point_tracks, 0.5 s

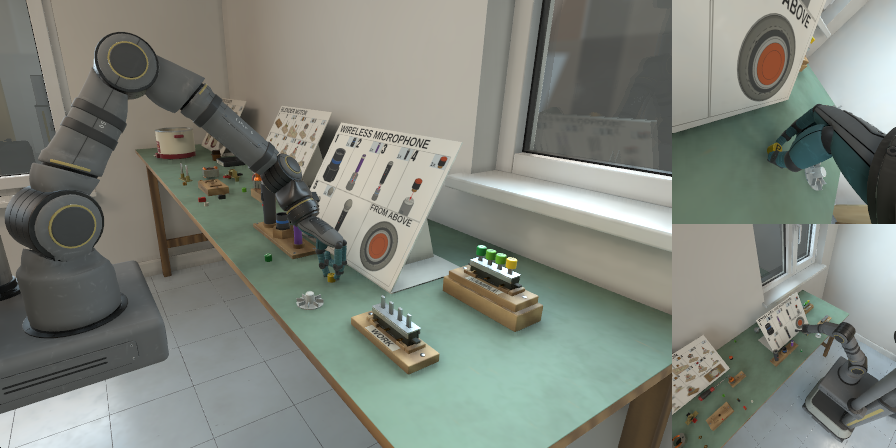R -8 95 825, 4 95 30, 78 16 -61, 5, tips 13 26 105, 13 51 105, 6 36 59. Base. Camera 379, -1 -94 -33
0: (327.9, 212.9, 0.789)
1: (326.1, 270.5, 0.833)
2: (335.8, 273.4, 0.818)
3: (0.013, 0.026, 0.105)
4: (0.013, 0.051, 0.105)
5: (0.006, 0.036, 0.059)
base: (0.000, 0.000, 0.000)

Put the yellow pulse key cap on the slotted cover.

0: (340.8, 187.6, 0.722)
1: (338.5, 252.3, 0.763)
2: (348.7, 253.6, 0.755)
3: (0.014, 0.031, 0.104)
4: (0.013, 0.048, 0.105)
5: (0.006, 0.036, 0.058)
